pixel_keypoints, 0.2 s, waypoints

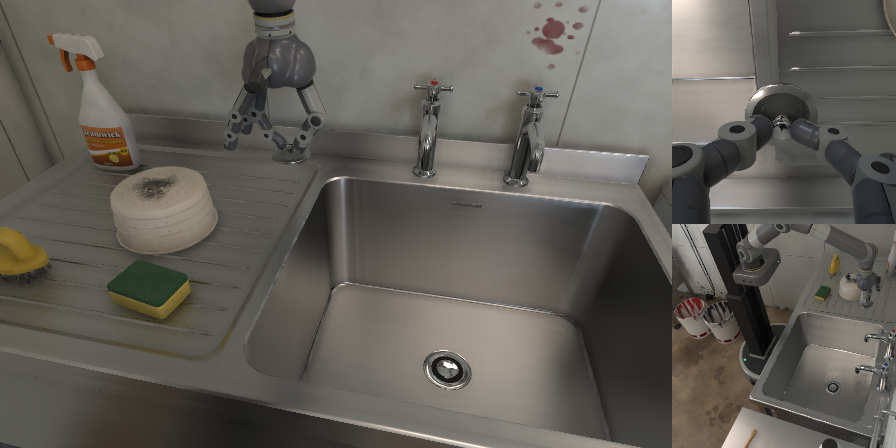R -82 -147 768, 4 77 64, -96 -16 25, 13, tips 0 -21 174, 30 97 176, 0 15 176, -30 97 176. Camera 734, -1 -81 -58

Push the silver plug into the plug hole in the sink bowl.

R472284477482389480471387476t500523490i500500500m500466481r500500500
